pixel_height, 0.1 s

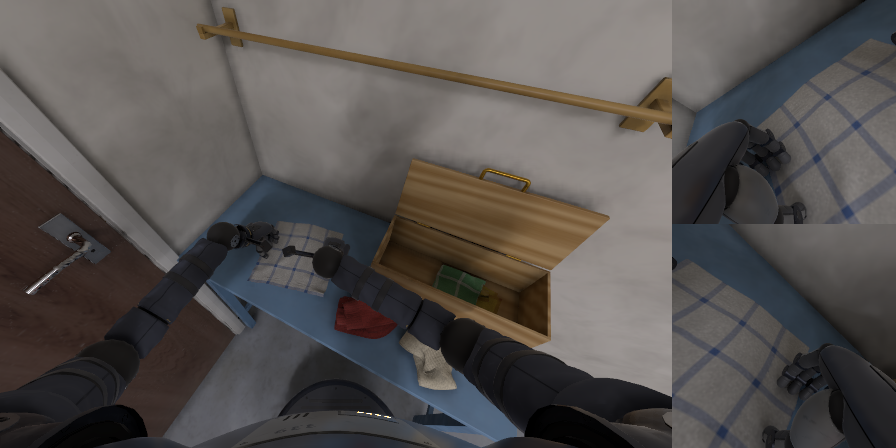R -23 698 395, -6 100 2, 21 -1 98, 44, tips 14 18 124, 21 76 125, 4 77 125, -12 77 122, -27 78 109. L -214 699 447, 6 100 -1, -32 1 -95, 44, tips 15 -17 125, 21 -76 125, 4 -76 125, -13 -77 122, -28 -79 109. Base. Head 0 52. Camera 716, 0 79 61, 100 0 0

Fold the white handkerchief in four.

R328261016500500500501t500500500i500500500m500500500r500500500l500500500 L269247016t500500500i500500500m500501500r500500500l500500500 B500500500
